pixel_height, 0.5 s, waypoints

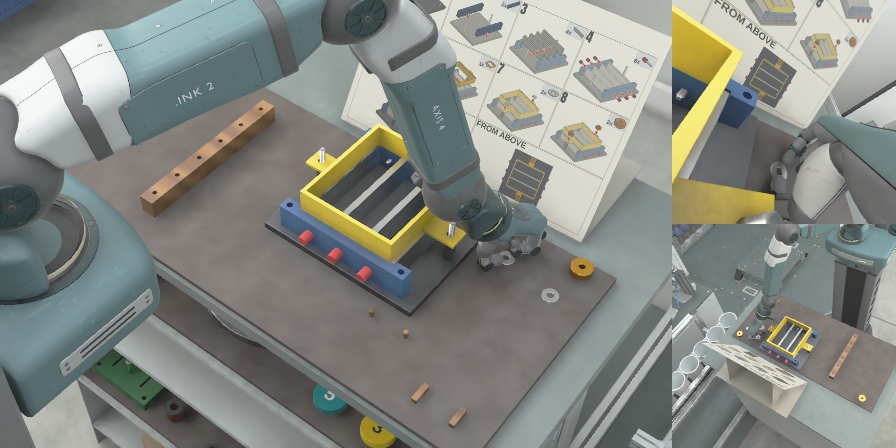R 234 1074 898, 0 100 0, 90 0 44, 8, tips 18 30 107, 18 62 108, 6 44 68. Base. Camera 1079, 0 74 67, 100 0 0

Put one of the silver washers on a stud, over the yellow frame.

R509255018500500500492t500503498i501496498m500500497 B500500500
